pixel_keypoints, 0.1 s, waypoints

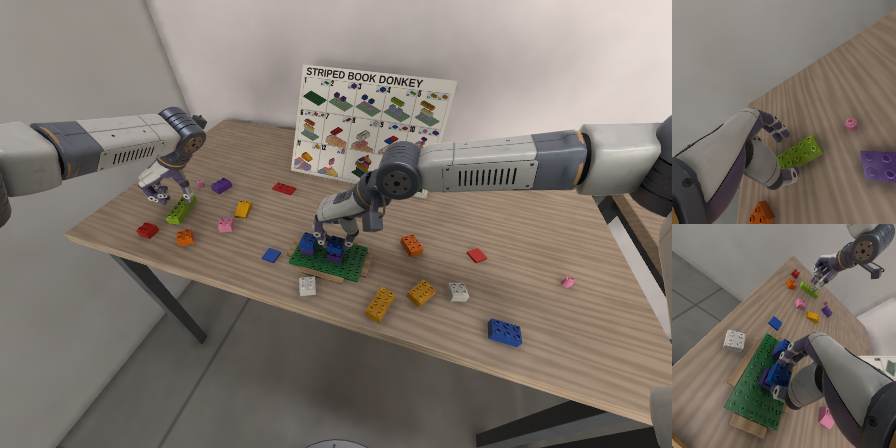R -1 39 574, 0 70 71, -95 -23 23, 26, tips 15 25 124, 23 65 125, 5 65 125, -10 43 56, -22 42 51. L -414 -66 693, 0 70 71, 100 7 -7, 48, tips 15 -15 124, 23 -78 125, 6 -78 125, -10 -40 66, -22 -39 60. Base. Head -2 46. Camera 1242, 0 -70 -71

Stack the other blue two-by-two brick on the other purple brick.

R498464504505529506491524501t503531489i498483494m500484493r500500500l501498501 L318400500354462500327459500t500500500i500500500m501500501r500500500l500499499 B500500500 E498500
